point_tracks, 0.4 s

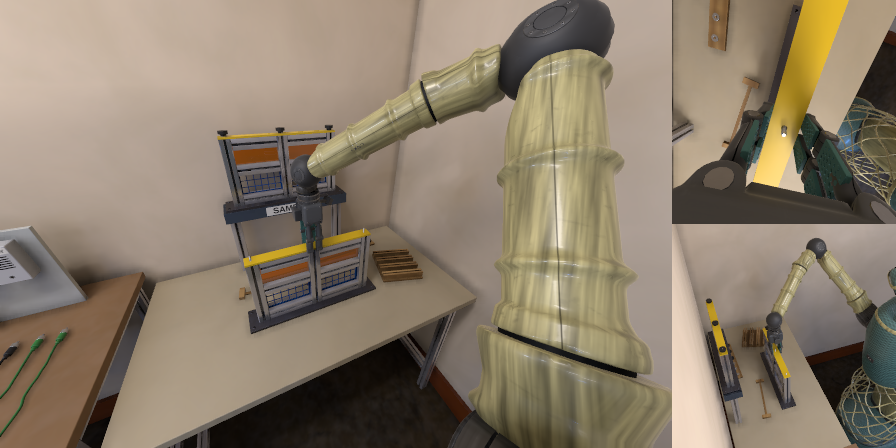R -77 58 717, 1 87 50, 41 45 -79, 38. Base. Head -31 30. Camera 679, 0 -87 -50
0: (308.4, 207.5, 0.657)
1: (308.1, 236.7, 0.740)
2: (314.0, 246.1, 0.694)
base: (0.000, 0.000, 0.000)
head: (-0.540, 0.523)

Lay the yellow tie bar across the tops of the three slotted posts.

0: (308.1, 208.0, 0.658)
1: (307.3, 236.0, 0.747)
2: (314.9, 247.9, 0.689)
